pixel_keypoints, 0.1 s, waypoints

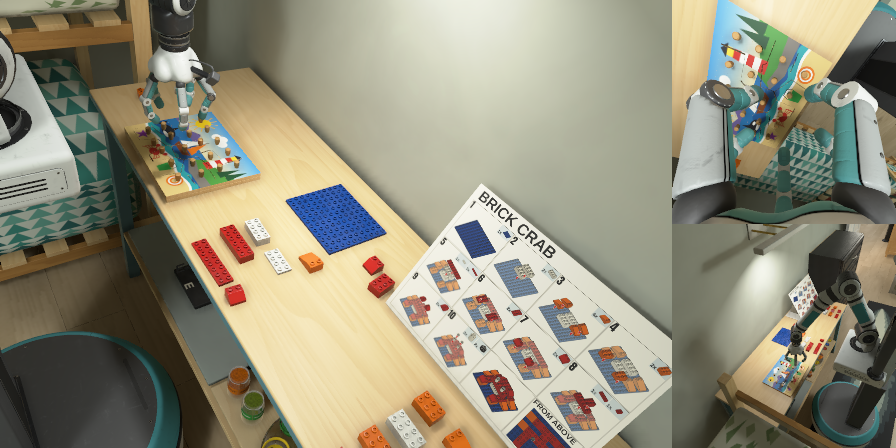R -343 -244 1117, -17 72 67, -98 -5 -19, 84, tips 0 -50 147, 48 -15 146, 30 40 147, -29 40 146, -47 -16 146. Base. Camera 792, 16 -73 -67

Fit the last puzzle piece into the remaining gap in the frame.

R347241472377328469321315478t500492500i508498500m505506500r495506500l491498500 B500500500
